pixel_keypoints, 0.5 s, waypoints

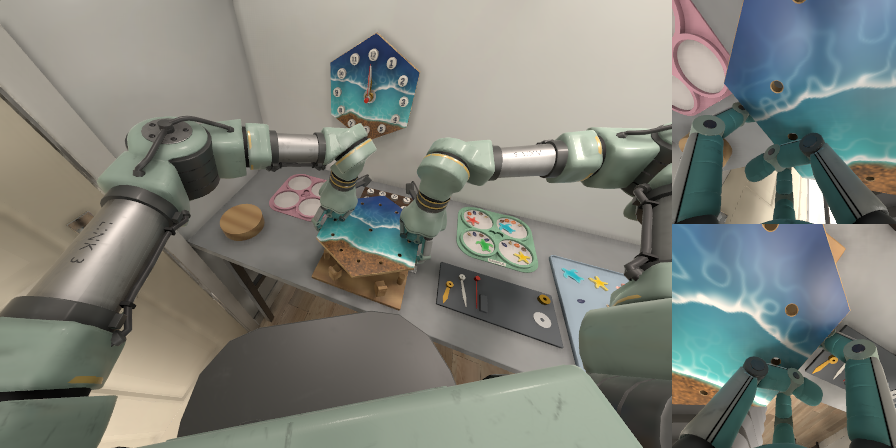R 188 56 562, 0 66 75, 93 28 -24, 44, tips 0 28 102, 28 15 145, -27 15 146. L -13 -5 616, -18 58 79, 91 40 -9, 45, tips 0 -29 102, 29 -15 146, -27 -15 147. Base. Camera 560, 0 -65 -76

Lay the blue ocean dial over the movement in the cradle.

R588488513563530509585540513t500500500i500498500m500495499 L506456510507507509487495508t500500500i499504499m500504499 B500500500
